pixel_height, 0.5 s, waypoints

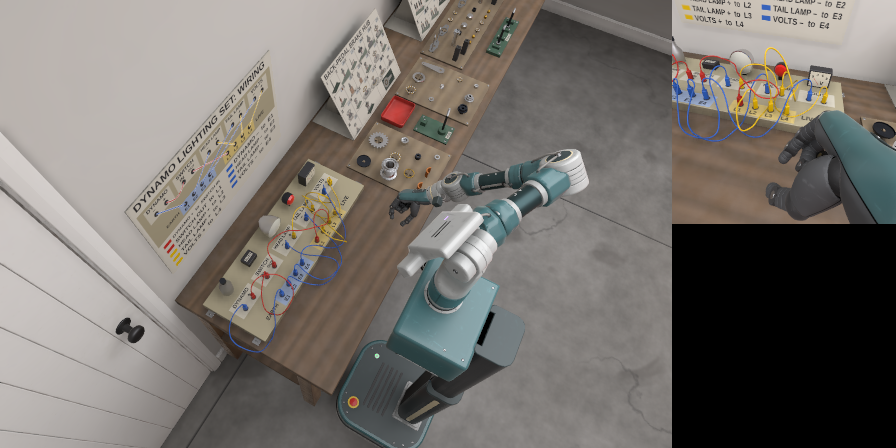R 231 1366 729, -34 84 -41, -82 -5 57, 13, tips 15 27 124, 15 67 125, 6 43 74, -10 40 66, -22 39 60. Base. Camera 1482, 2 89 46, 100 -2 0

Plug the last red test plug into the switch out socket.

R403215121490505500501t500499500i500500500m500500500r500500500l501501499 B500500500
